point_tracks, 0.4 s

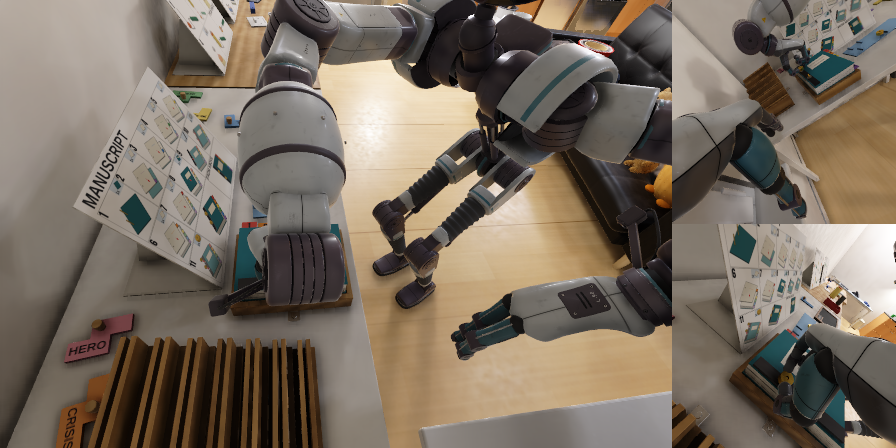R -121 102 593, -10 61 79, -34 -76 55, 8, tips 24 37 133, 27 75 134, 9 56 79. L 261 172 482, -8 63 77, 99 -4 14, 119, tips 22 14 152, 30 -130 154, 6 -130 154. Base. Camera 614, 8 -63 -77
0: (266.1, 241.4, 0.499)
1: (272.3, 283.9, 0.585)
2: (268.8, 271.1, 0.601)
3: (0.024, 0.037, 0.133)
4: (0.027, 0.075, 0.134)
5: (0.009, 0.056, 0.079)
10: (553.7, 300.6, 0.390)
11: (545.9, 331.3, 0.492)
12: (463.0, 339.8, 0.472)
13: (0.022, 0.014, 0.152)
14: (0.030, -0.130, 0.154)
15: (0.006, -0.130, 0.154)
base: (0.000, 0.000, 0.000)

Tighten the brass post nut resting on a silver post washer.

0: (264.7, 241.2, 0.499)
1: (268.2, 281.4, 0.588)
2: (274.2, 273.0, 0.599)
3: (0.026, 0.052, 0.127)
4: (0.030, 0.061, 0.127)
5: (0.009, 0.055, 0.079)
10: (553.6, 299.7, 0.389)
11: (545.6, 330.7, 0.491)
12: (462.8, 339.2, 0.471)
